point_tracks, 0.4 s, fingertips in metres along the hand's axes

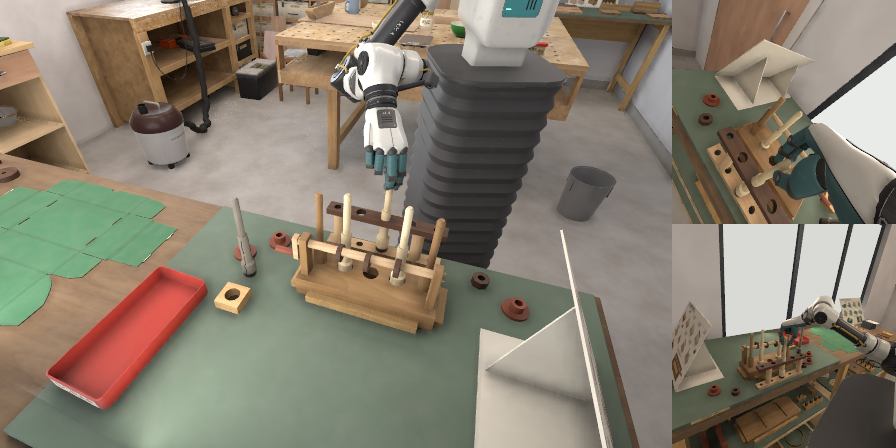R 108 -86 710, 1 82 57, 10 57 -82, 7, tips 15 37 124, 24 59 125, 6 58 125, -10 40 61, -21 39 55. Base. Camera 607, 1 -76 -65
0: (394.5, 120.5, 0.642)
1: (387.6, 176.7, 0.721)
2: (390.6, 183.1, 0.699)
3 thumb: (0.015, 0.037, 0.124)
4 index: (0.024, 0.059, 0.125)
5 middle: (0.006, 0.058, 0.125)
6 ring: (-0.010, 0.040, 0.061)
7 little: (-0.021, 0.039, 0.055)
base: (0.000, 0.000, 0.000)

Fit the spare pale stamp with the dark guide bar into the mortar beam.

0: (395.2, 115.7, 0.636)
1: (388.5, 173.7, 0.712)
2: (390.8, 178.4, 0.696)
3 thumb: (0.016, 0.044, 0.122)
4 index: (0.023, 0.055, 0.124)
5 middle: (0.006, 0.054, 0.124)
6 ring: (-0.010, 0.041, 0.058)
7 little: (-0.021, 0.041, 0.052)
